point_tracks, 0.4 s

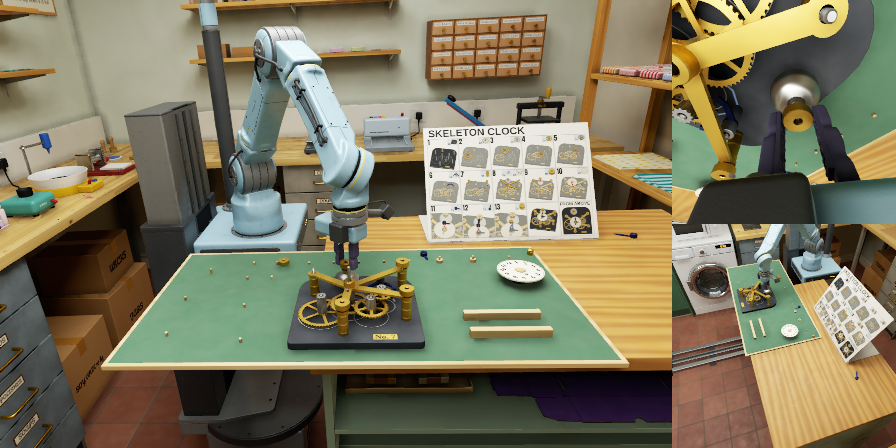R 30 76 873, 4 92 39, -74 -23 63, 24. Base. Camera 482, -5 -92 -38
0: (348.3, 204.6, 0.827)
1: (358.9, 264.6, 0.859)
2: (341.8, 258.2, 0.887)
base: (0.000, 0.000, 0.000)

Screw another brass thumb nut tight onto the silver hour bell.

0: (341.8, 207.2, 0.822)
1: (342.7, 268.7, 0.851)
2: (345.1, 259.8, 0.884)
